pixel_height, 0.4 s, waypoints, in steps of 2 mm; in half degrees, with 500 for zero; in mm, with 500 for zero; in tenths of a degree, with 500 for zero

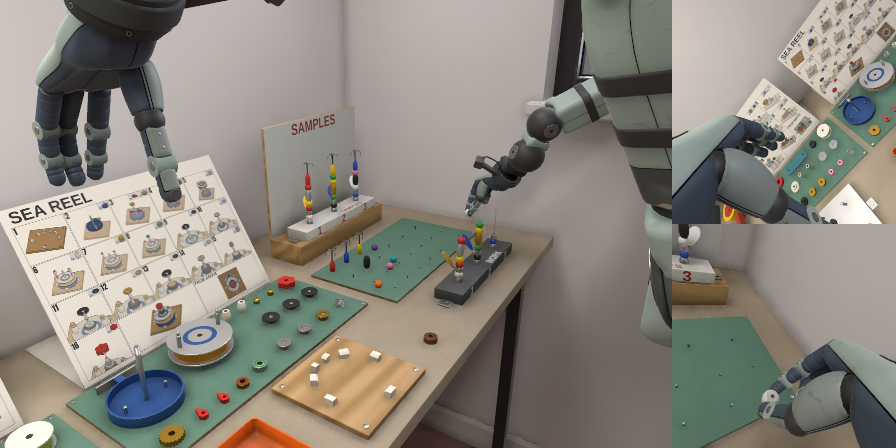R 307 415 1147, -43 90 2, 3 -1 100, 4, tips 12 27 105, 13 50 106, 5 37 57, -8 35 51. L -151 95 349, 1 100 -1, 81 -1 -59, 81, tips 13 10 103, 18 -89 104, 3 -89 105, -11 -90 102. Base. Camera 1294, -1 36 93, 100 3 0

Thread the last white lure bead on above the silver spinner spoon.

R492196461499507500496t502509498i501491498m500501498r500501498 L124176599 B500500500
